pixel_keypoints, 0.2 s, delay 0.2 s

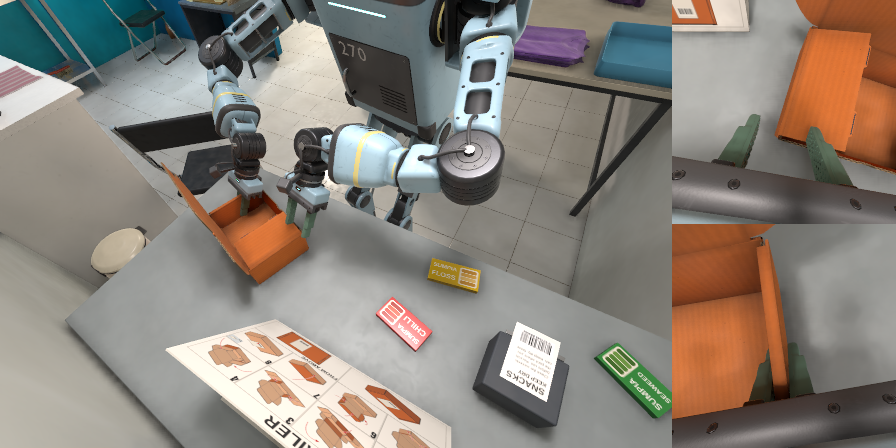R -286 -43 918, -26 79 55, -67 -56 49, 10. L -94 5 743, -25 83 50, -69 -51 51, 53. Base. Camera 700, -11 -59 -80

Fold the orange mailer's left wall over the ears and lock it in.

R413428508410483507407478501 L461470540443517540463543539 B500500500
